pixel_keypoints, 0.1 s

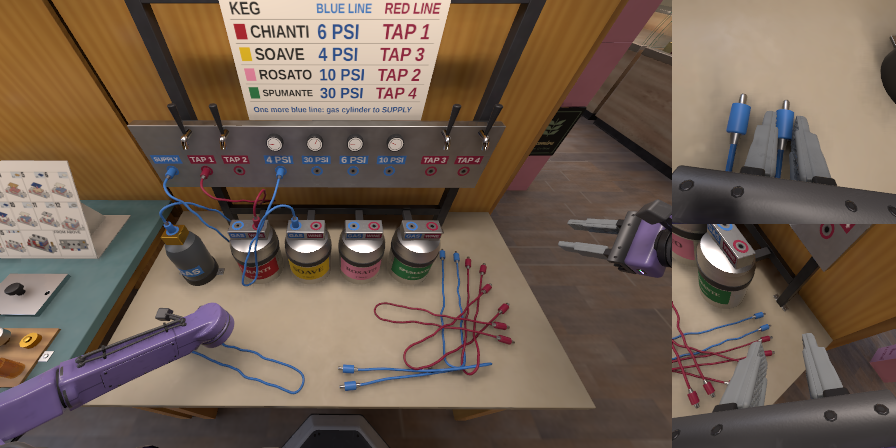R 477 24 515, -31 -9 95, 46 -89 7, 38. L -406 289 707, -64 32 70, 33 -70 63, 18. Base. Head 1 48. Camera 739, 0 -67 -74

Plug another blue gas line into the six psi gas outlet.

R825531500 L365651500356649492350659508 B500500500
